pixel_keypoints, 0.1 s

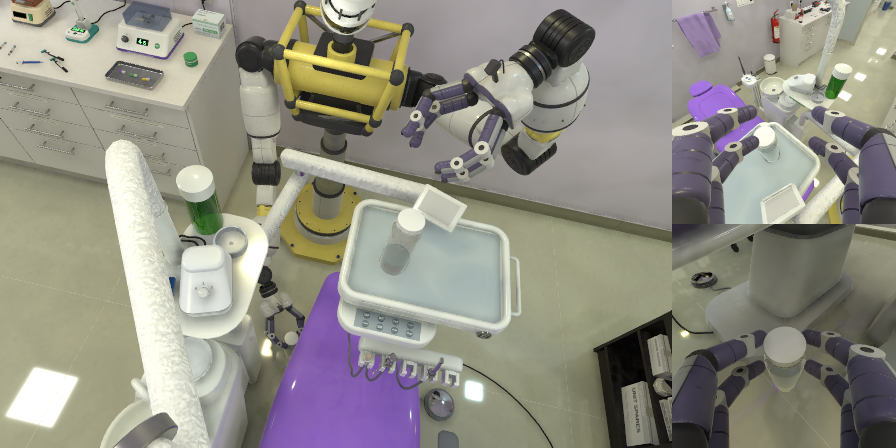R -213 541 1980, 39 91 13, -84 41 -35, 56, tips 29 -39 235, 29 42 235, -29 48 235, -29 -47 235. L 206 -158 913, -74 64 21, -50 -74 45, 89, tips 29 58 234, 29 -57 234, -29 -57 234, -29 58 234. Camera 2167, 9 -54 -84

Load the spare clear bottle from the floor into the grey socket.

R444635500459664498449674502t500516494i500475492m500473493r500526493 L637334500t500500500i500500500m500500500r500500500
